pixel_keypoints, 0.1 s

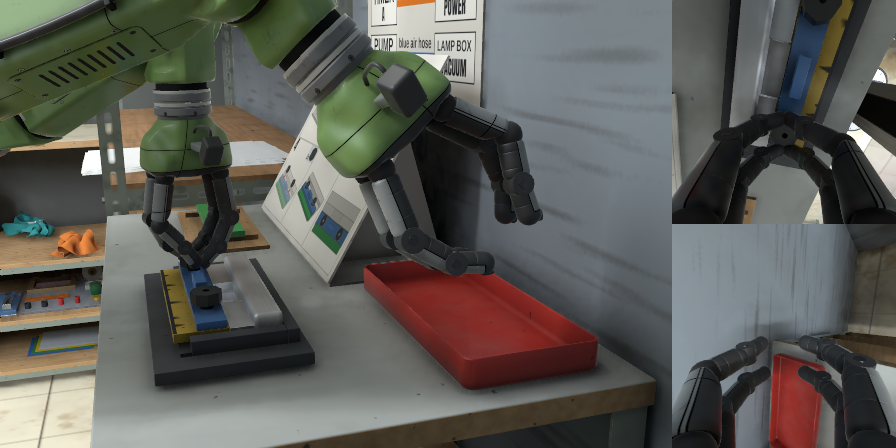R 109 5 505, 69 70 16, -69 71 -12, 30, tips 18 -23 147, 18 23 147, -18 23 147, -18 -23 147. L -158 31 791, 2 97 25, -88 14 -46, 0, tips 20 5 146, 18 -6 146, -18 -5 146, -18 6 146. Base. Camera 1155, -2 -97 -25

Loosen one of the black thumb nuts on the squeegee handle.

R536326500i500500500m500500500r500500500 L349380500340542501373538499t499512501i500489501m500488501r500511501
